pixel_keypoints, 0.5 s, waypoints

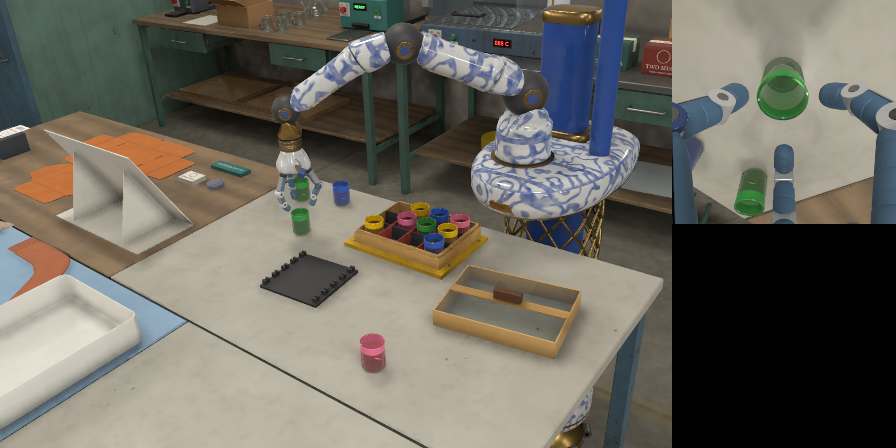R -101 -63 1804, 9 88 47, -97 -3 23, 61, tips 0 -39 147, 34 19 146, -34 20 146. Base. Camera 887, -8 -88 -47

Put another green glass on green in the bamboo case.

R457416508474478509451477507t500509498i490494498m510494498 B500500500
